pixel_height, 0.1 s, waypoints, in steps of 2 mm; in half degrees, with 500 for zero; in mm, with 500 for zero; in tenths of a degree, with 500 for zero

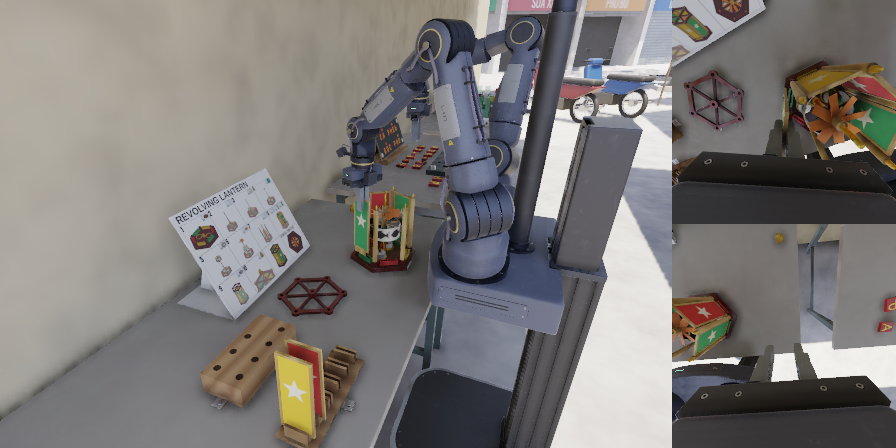R 274 312 1352, 0 100 0, 43 0 90, 28. L 67 437 1034, 0 100 0, 81 0 59, 4. Base. Camera 1460, -1 43 90, 100 2 0

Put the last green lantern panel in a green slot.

R415136574 L362205512500500500496 B501500500
